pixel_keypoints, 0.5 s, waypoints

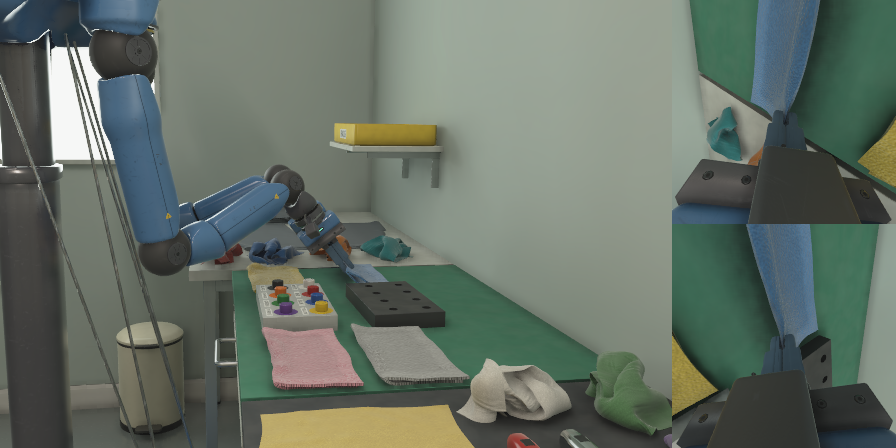R 23 94 1517, 58 78 23, 80 -60 6, 5. L -10 66 1698, 58 78 24, -79 61 -6, 5. Base. Camera 1181, 1 -99 -15

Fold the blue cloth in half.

R458521498491581499497573498 L449502499479556499484549498 B500500500
